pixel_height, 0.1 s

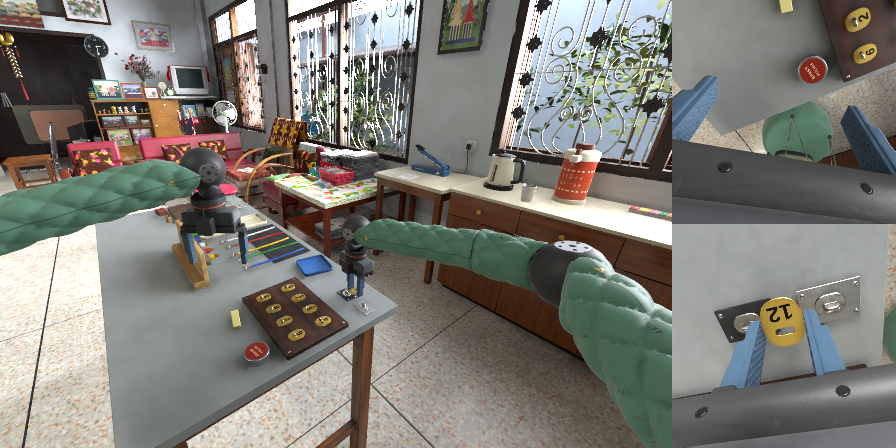R 63 572 797, 1 100 0, 60 0 -80, 35. L -273 350 609, 0 100 0, 100 0 -1, 110. Camera 617, 0 40 92, 100 0 0

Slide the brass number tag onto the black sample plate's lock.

R349284044500501500492 L218257267500500500500
